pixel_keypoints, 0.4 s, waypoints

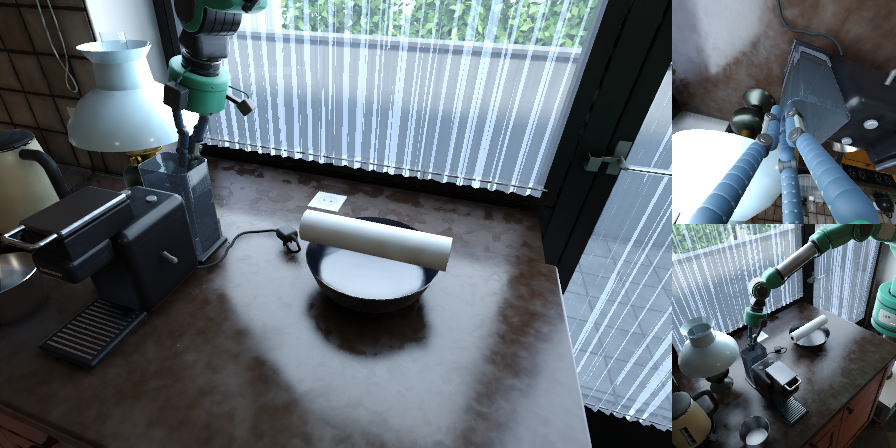R -296 -124 778, -34 71 62, 59 67 -45, 8. Camera 519, 1 -83 -55

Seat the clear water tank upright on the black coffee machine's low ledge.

R360328500348397508359420493
